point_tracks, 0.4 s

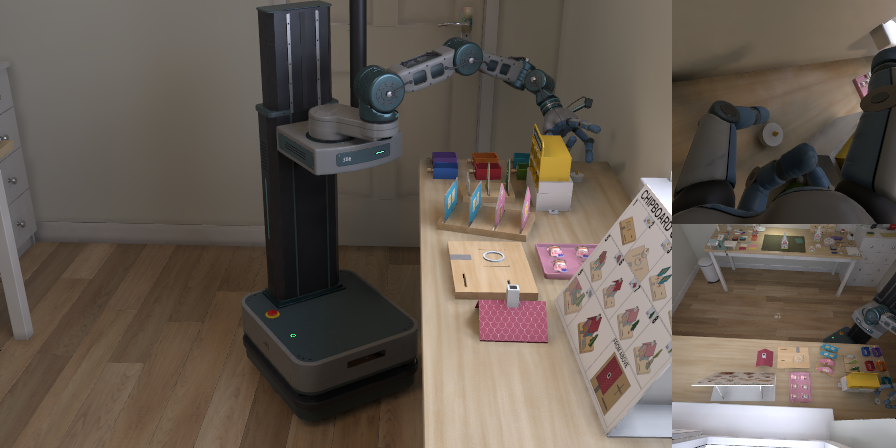R 669 -180 2260, 30 88 -38, -93 17 -33, 59, tips 0 -39 158, 125 0 136, 0 39 158, 24 0 98. Base. Camera 856, -2 -91 -42
0: (557.9, 122.7, 2.306)
1: (586.9, 156.4, 2.274)
2: (563.3, 160.4, 2.247)
3: (0.000, -0.039, 0.158)
4: (0.125, 0.000, 0.136)
5: (0.000, 0.039, 0.158)
6: (0.024, 0.000, 0.098)
base: (0.000, 0.000, 0.000)

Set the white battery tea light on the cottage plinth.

0: (558.2, 124.8, 2.306)
1: (587.3, 158.5, 2.274)
2: (563.7, 162.8, 2.248)
4: (0.126, 0.000, 0.136)
